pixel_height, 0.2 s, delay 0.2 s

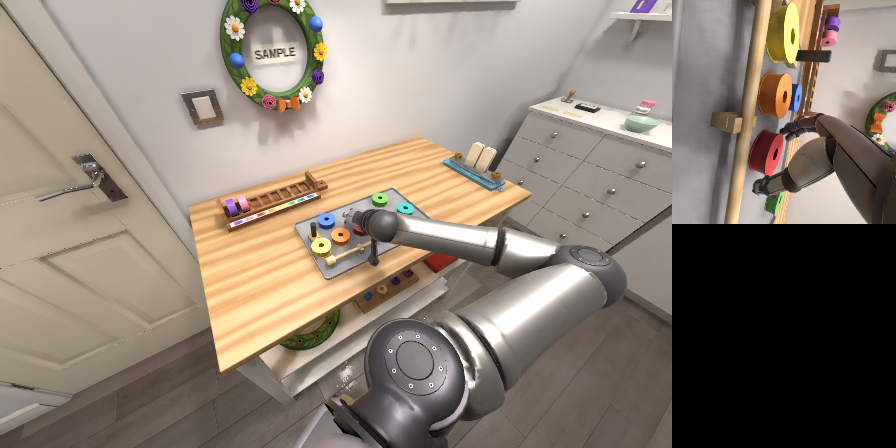R 77 487 475, 34 75 56, -85 -1 52, 67, tips 12 -1 105, 20 79 106, 6 79 105, -8 34 56. Base. Head -50 45. Camera 517, 0 71 70, 100 0 0

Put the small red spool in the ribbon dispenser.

R360226019500500500500i500500500m500499500r500500500
